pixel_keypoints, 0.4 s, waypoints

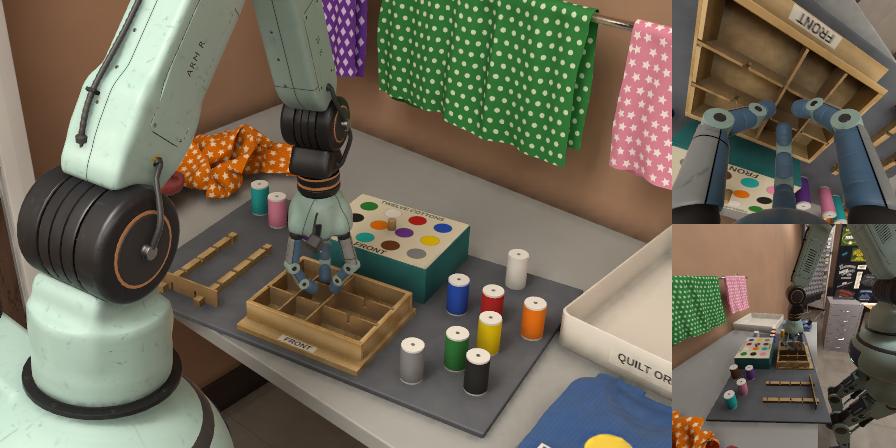R -18 82 1344, 4 87 49, -83 -25 50, 20, tips 0 -18 147, 16 9 147, -15 9 146. Base. Camera 1603, 0 -86 -50

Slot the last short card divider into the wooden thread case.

R437456509449574504434553514t500497500i503502500m497502500 B500500500
